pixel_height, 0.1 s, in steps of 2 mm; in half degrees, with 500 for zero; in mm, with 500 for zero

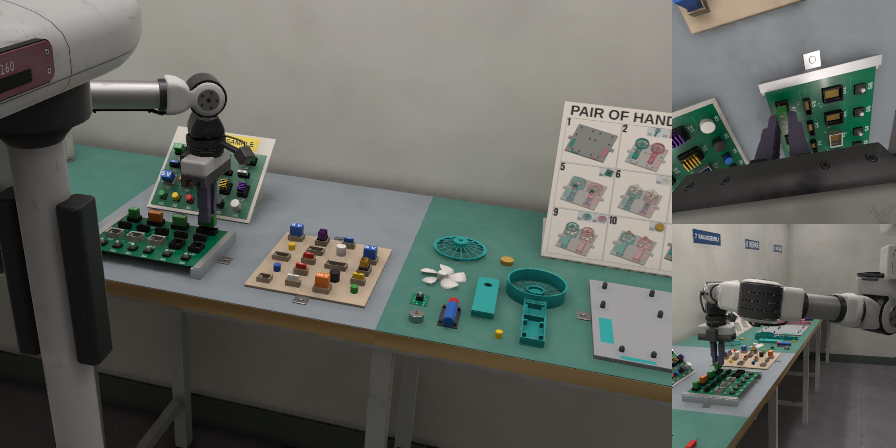R -210 566 1263, -1 100 0, -28 0 -96, 12. Camera 1427, 2 41 91, 100 -5 0

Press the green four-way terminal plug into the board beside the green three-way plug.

R206213430500500500488
